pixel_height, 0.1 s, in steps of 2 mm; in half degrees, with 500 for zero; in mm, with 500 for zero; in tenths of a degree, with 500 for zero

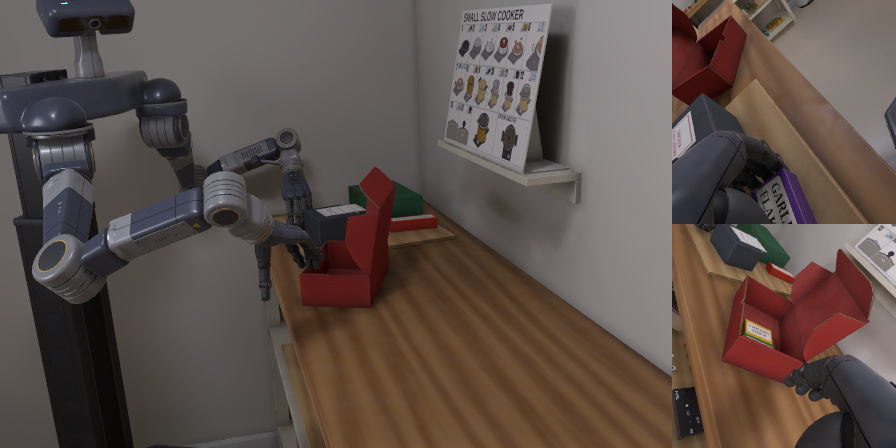R -119 435 1179, 10 98 15, 55 -18 82, 96, tips 15 -12 123, 21 105 124, 4 106 125, -13 107 122, -28 104 102. L -155 528 1880, -1 100 0, -16 0 99, 65, tips 15 -6 125, 21 -86 126, 4 -86 126, -13 -85 121, -27 -83 109. Base. Camera 1421, -2 28 96, 100 6 0

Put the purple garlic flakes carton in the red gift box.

R284277493500500500500t500501500i500500500m500500500r500500500l500500500 L289216455500495500485t500489500i500506500m500502500r500502500l500500500 B500500500
